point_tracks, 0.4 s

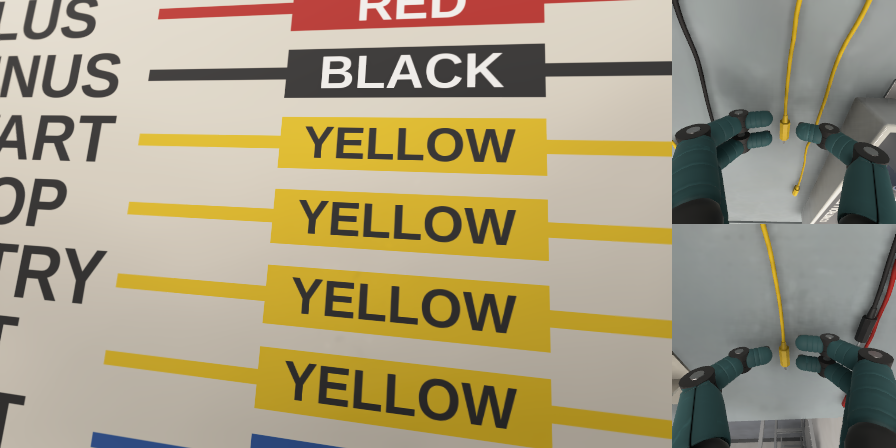R 94 10 382, 20 92 35, 18 -38 91, 23, tips 0 -20 130, 12 19 131, -12 19 131. L -315 -19 442, -19 89 41, -16 38 -91, 23, tips 0 21 129, 12 -19 131, -12 -19 131. Base. Head 0 23. Camera 984, 0 -92 -39
0: (393.9, 139.5, 0.340)
1: (406.0, 237.3, 0.363)
2: (404.5, 224.4, 0.402)
3: (0.000, -0.020, 0.130)
4: (0.012, 0.019, 0.131)
5: (-0.012, 0.019, 0.131)
10: (123.8, 131.8, 0.393)
11: (120.8, 215.7, 0.423)
12: (143.0, 206.3, 0.462)
13: (0.000, 0.021, 0.129)
14: (0.012, -0.019, 0.131)
15: (-0.012, -0.019, 0.131)
base: (0.000, 0.000, 0.000)
head: (0.001, 0.401)

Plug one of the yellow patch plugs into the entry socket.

0: (393.0, 147.1, 0.343)
1: (405.3, 243.5, 0.366)
2: (403.8, 230.1, 0.405)
3: (0.000, -0.021, 0.130)
4: (0.012, 0.019, 0.130)
5: (-0.012, 0.020, 0.130)
10: (126.7, 138.8, 0.396)
11: (123.1, 221.5, 0.426)
12: (144.9, 211.5, 0.465)
15: (-0.012, -0.020, 0.131)
